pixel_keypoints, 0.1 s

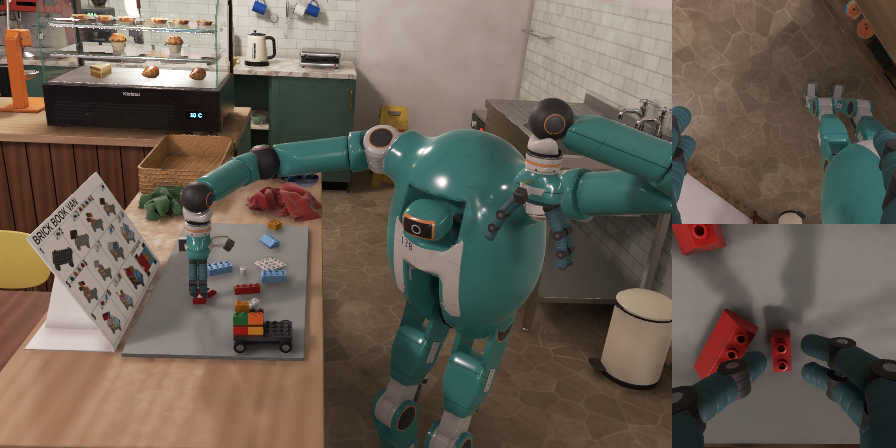R -329 155 1524, -5 92 38, 10 38 -92, 24, tips 0 -21 145, 12 20 147, -12 20 147. L 349 40 1144, -5 92 39, -72 -31 62, 126, tips 0 75 145, 12 -74 147, -12 -74 147. Base. Camera 807, 5 -92 -39

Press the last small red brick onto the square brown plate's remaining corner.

R363535504366593506364609501t500500501i500500500m500500500 L700439500 B500500500
